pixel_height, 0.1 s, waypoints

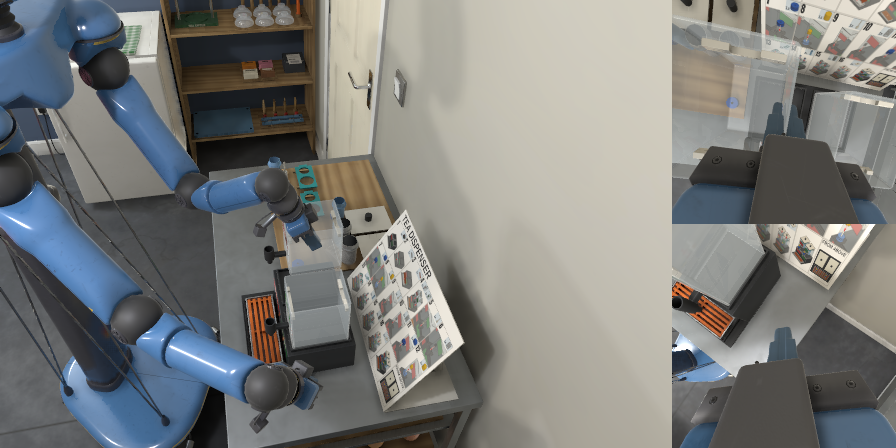R -26 994 537, 31 82 48, 84 0 -54, 0. L -28 934 889, 41 91 9, 22 0 -98, 7. Base. Camera 1194, 2 70 72, 100 -3 0

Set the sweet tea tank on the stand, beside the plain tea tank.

R309383200500500500501 L309255256500500500493 B500501500
